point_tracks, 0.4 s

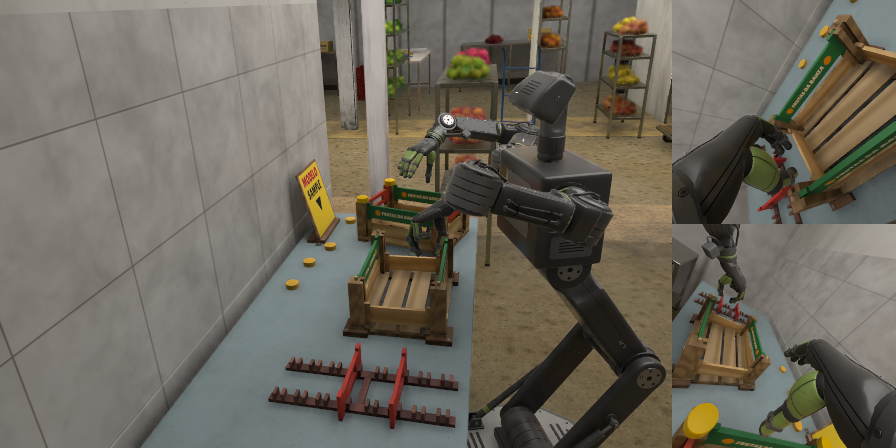R 270 -153 1685, -21 97 8, -66 -8 -75, 96, tips 15 -12 123, 21 106 124, 4 106 125, -13 107 122, -28 104 102. L 234 70 1329, -3 100 6, 96 5 -29, 26, tips 15 -26 124, 24 -67 126, 7 -68 126, -10 -41 63, -21 -39 58. Base. Camera 804, -7 -92 -39
0: (426.0, 140.1, 1.675)
1: (426.9, 178.8, 1.729)
2: (407.9, 173.6, 1.642)
3: (0.015, -0.012, 0.123)
4: (0.021, 0.106, 0.124)
5: (0.004, 0.106, 0.125)
6: (-0.013, 0.107, 0.122)
7: (-0.028, 0.104, 0.102)
10: (427.8, 203.7, 1.322)
11: (434.9, 250.8, 1.322)
12: (416.8, 249.6, 1.336)
13: (0.015, -0.026, 0.124)
14: (0.024, -0.067, 0.126)
15: (0.007, -0.068, 0.126)
16: (-0.010, -0.041, 0.063)
17: (-0.021, -0.039, 0.058)
base: (0.000, 0.000, 0.000)

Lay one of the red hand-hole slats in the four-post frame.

0: (425.8, 140.0, 1.676)
1: (426.8, 178.8, 1.730)
2: (407.8, 173.5, 1.643)
10: (407.3, 216.7, 1.249)
11: (415.0, 266.3, 1.254)
12: (396.1, 265.0, 1.267)
15: (0.007, -0.068, 0.125)
16: (-0.010, -0.041, 0.065)
17: (-0.021, -0.039, 0.059)
